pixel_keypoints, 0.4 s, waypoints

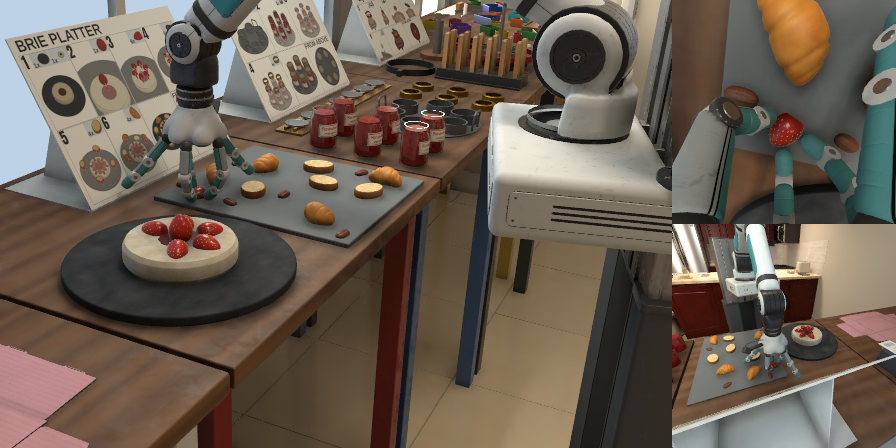R -238 -60 1434, -5 91 40, 43 38 -82, 33, tips 0 -25 146, 108 -35 133, 15 20 146, -15 20 146, -109 -35 133. Camera 1413, 4 -92 -40

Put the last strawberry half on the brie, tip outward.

R359346500357441497364454504t500507500i504499496m497496500r503495500l496499496
